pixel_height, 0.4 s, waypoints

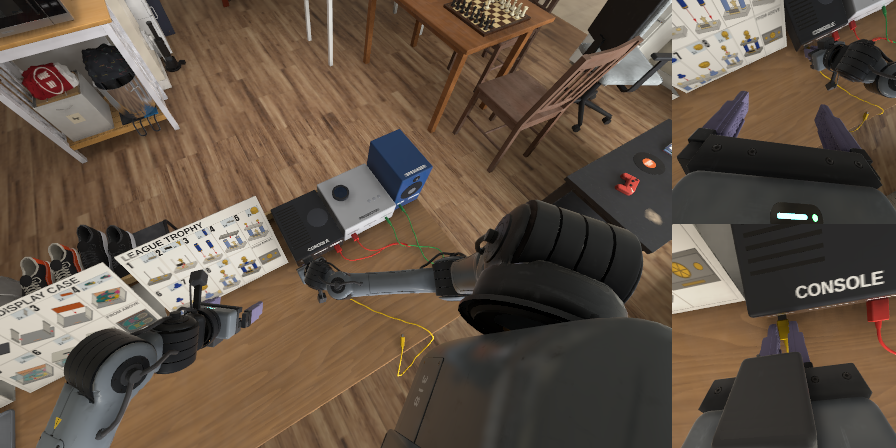R -96 932 292, -23 88 41, 87 0 49, 16. L -229 644 105, 12 90 41, 99 -7 -12, 94. Base. Camera 980, 0 90 44, 100 0 0

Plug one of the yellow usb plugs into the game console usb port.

R306261052501501500485 L235305337500500500500 B500500500
